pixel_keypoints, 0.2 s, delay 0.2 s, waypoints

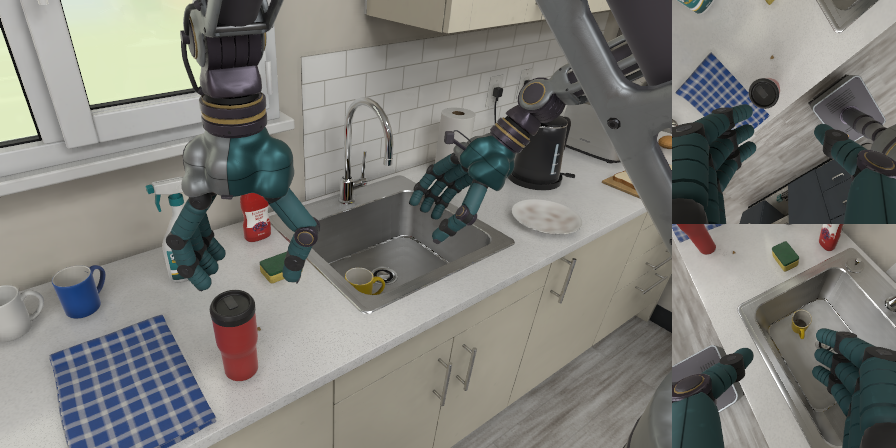R 241 -16 1159, -57 71 40, -5 -52 85, 107, tips 0 -68 232, 37 66 235, 0 67 235, -37 66 234. L -137 63 757, -2 83 56, 99 8 -8, 105, tips 0 68 232, 37 -65 234, 0 -65 234, -37 -65 235. Camera 1672, 1 -84 -54

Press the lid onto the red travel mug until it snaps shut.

R630433499603511498590468502t500499500i500500499m500500500r500501500 L408461495453563493378554495t500500500i500500500m500500500r500500500
